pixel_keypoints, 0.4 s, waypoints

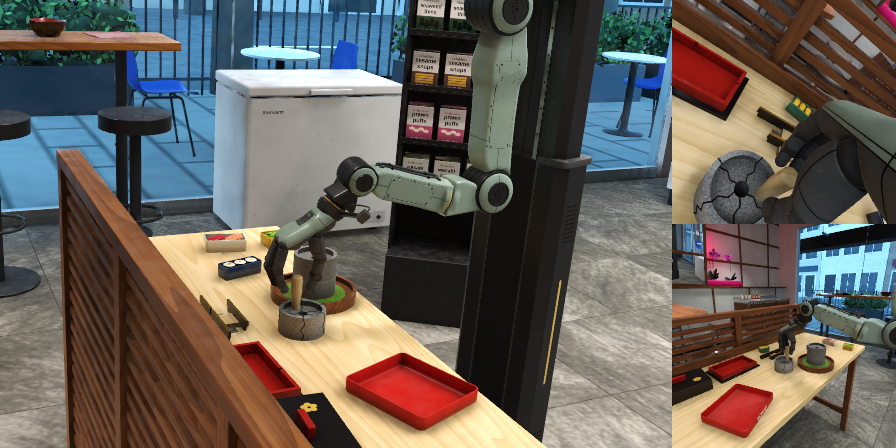R -83 127 1855, -6 95 31, -96 3 -28, 40, tips 20 27 149, 27 85 150, 5 87 150, -16 86 146. Camera 805, 7 -95 -31

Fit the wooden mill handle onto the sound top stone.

R463508500473586499449588500t499502500i500498501m500496500r500497500
